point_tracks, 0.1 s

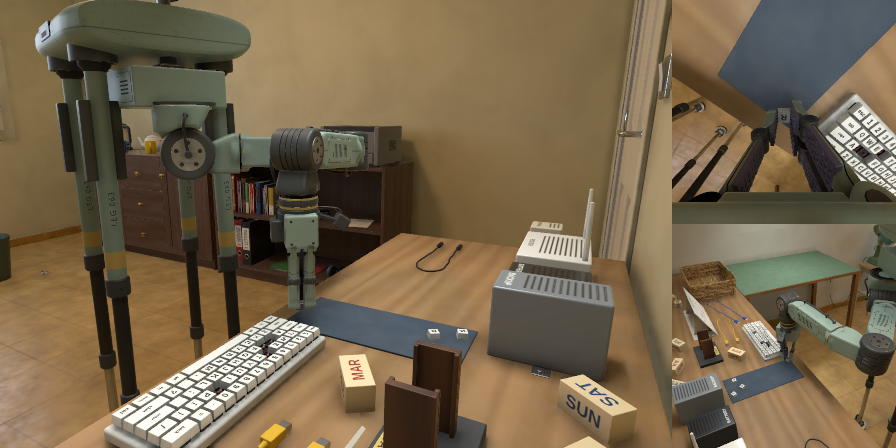R -60 122 764, 0 97 23, 20 22 -95, 15. Base. Camera 1061, 0 -97 -23
0: (298.2, 225.9, 0.737)
1: (298.5, 290.4, 0.781)
2: (301.0, 298.0, 0.747)
base: (0.000, 0.000, 0.000)

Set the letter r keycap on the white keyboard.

0: (295.8, 220.2, 0.720)
1: (294.3, 287.2, 0.760)
2: (300.8, 293.1, 0.734)
